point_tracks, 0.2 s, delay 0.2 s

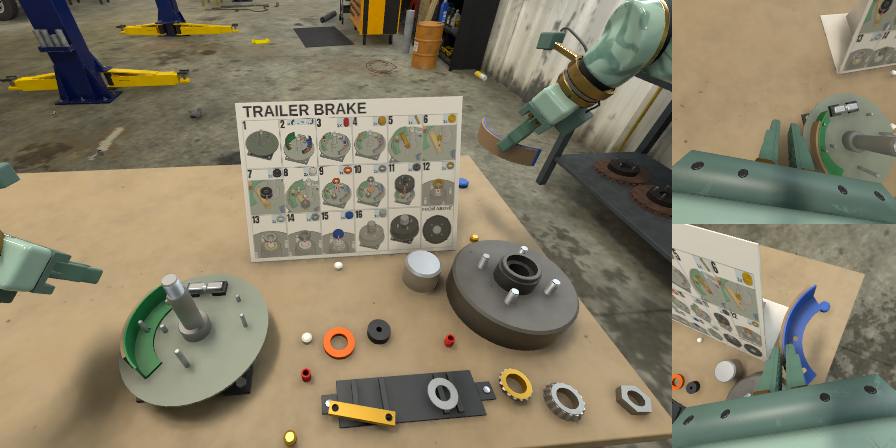R 303 -143 552, -31 39 87, 78 -42 46, 7. L -351 68 437, 16 31 94, 95 22 -24, 13. Base. Head -12 42. Camera 1298, 0 -74 -67
0: (573.4, 90.1, 0.448)
1: (503.3, 144.0, 0.546)
2: (511.3, 139.4, 0.558)
10: (-22.5, 252.9, 0.325)
11: (92.2, 275.1, 0.434)
12: (74.4, 269.0, 0.441)
base: (0.000, 0.000, 0.000)
head: (-0.208, 0.735)

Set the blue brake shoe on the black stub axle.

0: (599.1, 94.3, 0.379)
1: (512.5, 159.8, 0.467)
2: (515.3, 154.2, 0.479)
10: (-22.9, 253.0, 0.325)
11: (91.9, 275.2, 0.433)
12: (74.1, 269.1, 0.441)
head: (-0.207, 0.735)
